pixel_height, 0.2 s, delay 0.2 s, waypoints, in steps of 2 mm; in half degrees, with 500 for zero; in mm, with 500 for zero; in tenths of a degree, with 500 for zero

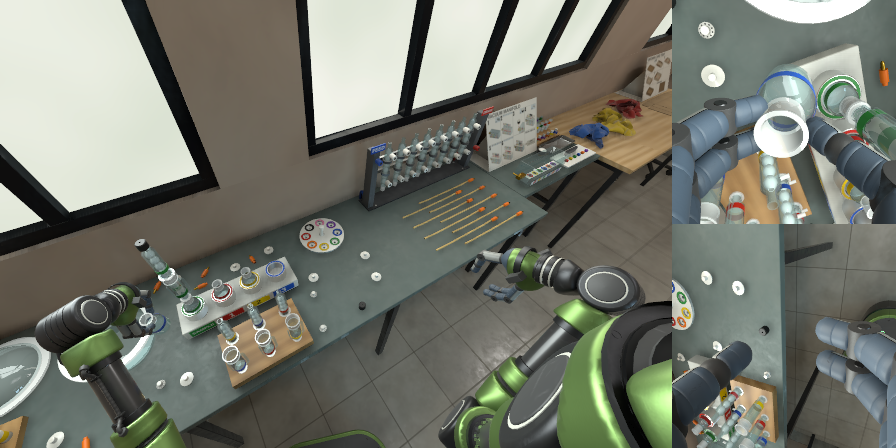R 359 582 352, -24 91 34, 52 41 -75, 41, tips 0 -29 145, 12 28 147, -12 28 147. L -480 683 297, -8 99 13, -11 -14 98, 21, tips 0 20 144, 12 -19 146, -12 -18 146. Base. Camera 1692, 0 74 67, 100 0 0

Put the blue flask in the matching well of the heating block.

R483278555500500500501t500499500i500500500m500500500 L200294506502531502486t500481492i500518493m500516494 B500500500
